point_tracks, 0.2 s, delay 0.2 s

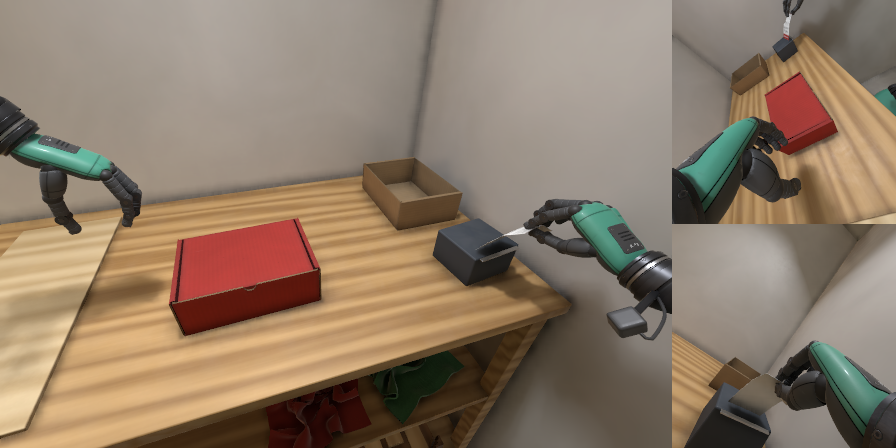R 338 7 508, -27 0 96, -18 -98 -5, 0, tips 15 41 123, 21 52 125, 4 55 125, -12 50 122, -28 51 110. L -369 -4 470, -5 86 50, -90 18 -40, 53, tips 15 -13 125, 21 -81 125, 4 -81 125, -12 -82 122, -27 -83 109. Base. Head -1 27. Camera 1310, 0 -82 -57
0: (617.6, 228.7, 0.393)
1: (535.3, 233.0, 0.509)
2: (533.5, 221.4, 0.508)
3: (0.015, 0.041, 0.123)
4: (0.021, 0.052, 0.125)
5: (0.004, 0.055, 0.125)
6: (-0.012, 0.050, 0.122)
7: (-0.028, 0.051, 0.110)
10: (69.5, 144.5, 0.410)
11: (70.9, 224.9, 0.456)
12: (127.1, 216.6, 0.485)
13: (0.015, -0.013, 0.125)
14: (0.021, -0.081, 0.125)
15: (0.004, -0.081, 0.125)
16: (-0.012, -0.082, 0.122)
17: (-0.027, -0.083, 0.109)
base: (0.000, 0.000, 0.000)
head: (-0.026, 0.479)

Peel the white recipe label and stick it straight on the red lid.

0: (638.5, 217.2, 0.369)
1: (546.7, 221.3, 0.486)
2: (545.4, 209.1, 0.484)
3: (0.015, 0.046, 0.122)
4: (0.021, 0.047, 0.124)
5: (0.004, 0.054, 0.125)
6: (-0.012, 0.050, 0.121)
10: (69.5, 144.4, 0.410)
11: (70.9, 224.8, 0.456)
12: (127.2, 216.5, 0.485)
15: (0.004, -0.081, 0.126)
16: (-0.013, -0.082, 0.122)
head: (-0.025, 0.481)
